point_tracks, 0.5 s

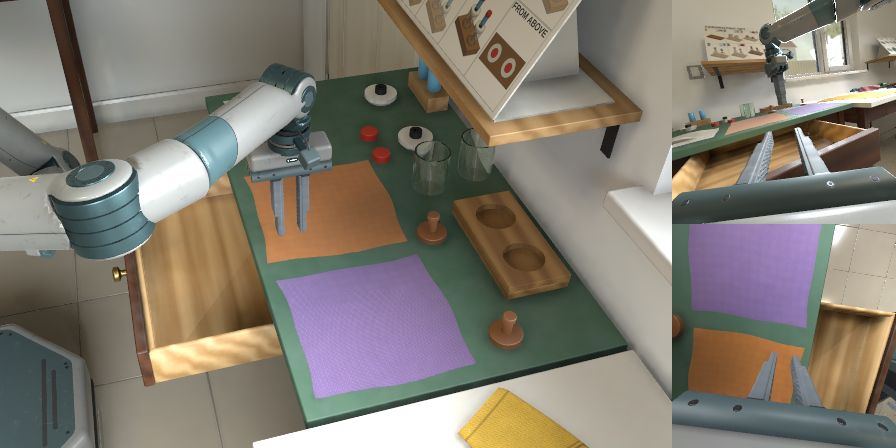R -76 0 1293, -2 75 66, -96 17 -22, 26. L -368 8 1349, 99 8 -11, -13 67 -73, 40. Base. Camera 1720, 1 -75 -66
0: (288.0, 166.3, 1.214)
1: (302.9, 220.9, 1.298)
2: (276.6, 225.6, 1.288)
10: (61.1, 222.5, 1.362)
11: (120.4, 239.5, 1.327)
12: (131.6, 216.4, 1.371)
base: (0.000, 0.000, 0.000)

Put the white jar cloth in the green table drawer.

0: (287.9, 166.1, 1.214)
1: (302.9, 220.8, 1.298)
2: (276.5, 225.5, 1.288)
10: (93.6, 192.1, 1.375)
11: (156.4, 215.8, 1.365)
12: (163.9, 193.7, 1.400)
